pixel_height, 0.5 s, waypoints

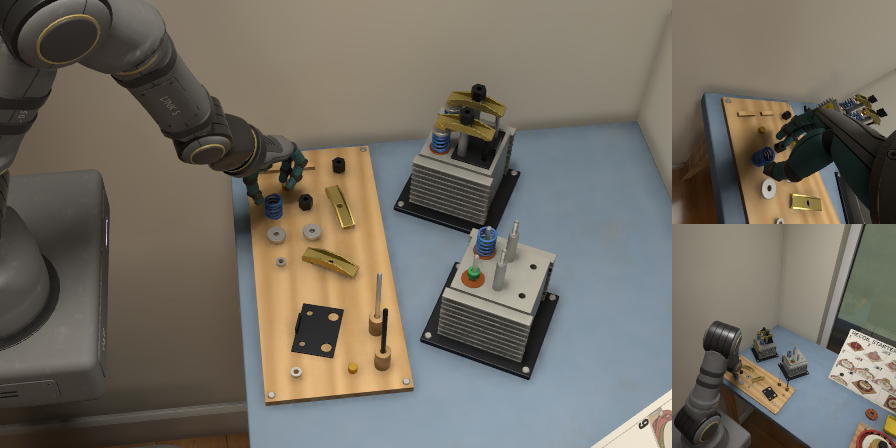R -81 1018 912, 0 100 0, 75 0 67, 34, tips 12 16 105, 20 63 105, 6 63 106. Base. Camera 1071, 0 77 64, 100 0 0

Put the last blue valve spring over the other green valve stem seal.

R273198030500500500499t500500500i500500500m500500500 B500500500
